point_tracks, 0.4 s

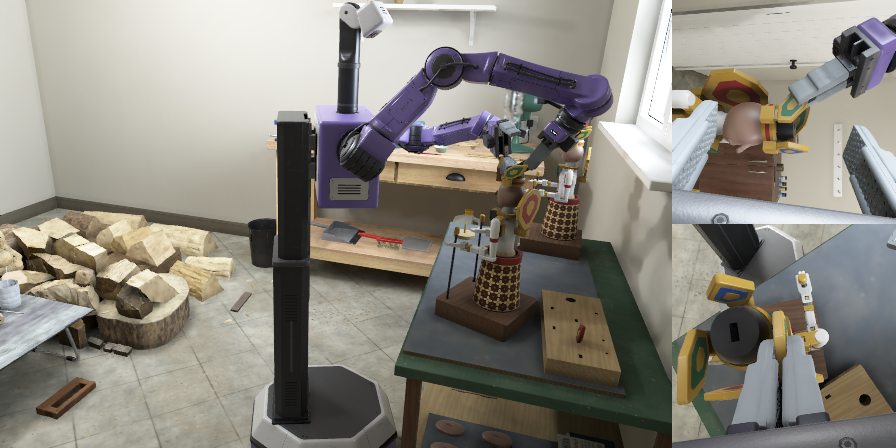R 491 -152 1343, -42 66 62, 67 -24 70, 7. L 492 -203 1481, 15 48 -86, -20 -84 -50, 94. Base. Camera 750, 3 -94 -34
0: (564.3, 125.1, 1.268)
1: (529.1, 162.9, 1.334)
2: (533.5, 161.2, 1.353)
10: (495.8, 134.5, 1.585)
11: (512.9, 130.1, 1.453)
12: (514.2, 167.8, 1.510)
base: (0.000, 0.000, 0.000)

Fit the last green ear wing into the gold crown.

0: (564.5, 126.7, 1.270)
1: (528.0, 165.0, 1.329)
2: (534.7, 162.3, 1.359)
